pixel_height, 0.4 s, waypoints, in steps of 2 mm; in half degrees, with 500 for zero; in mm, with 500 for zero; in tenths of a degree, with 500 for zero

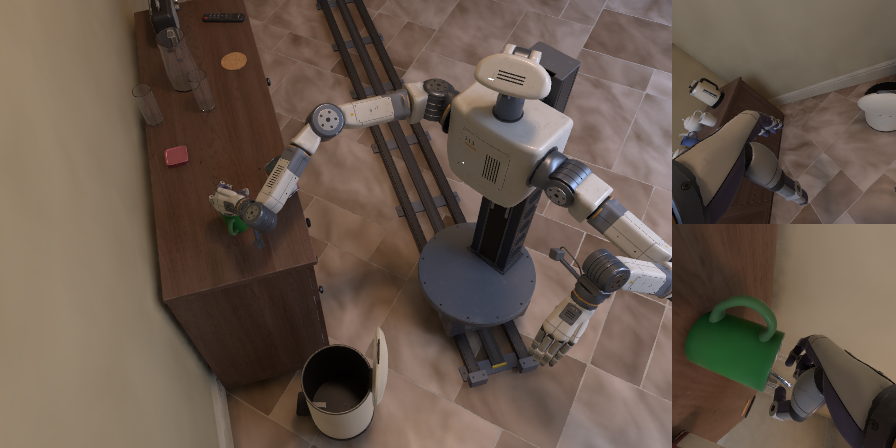R -413 1389 1075, -6 39 92, -100 -2 -6, 21, tips 17 21 106, 17 71 108, 7 43 69, -10 41 61, -21 39 56. L 401 1313 550, 0 100 0, 72 0 69, 96, tips 15 12 123, 21 -106 124, 4 -106 125, -13 -107 122, -28 -104 102. Base. Camera 2323, -6 83 56, 100 7 0

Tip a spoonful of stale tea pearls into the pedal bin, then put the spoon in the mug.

R229190469500500500497t500503500i500500500m500500505r500500503l500500503 B500500500
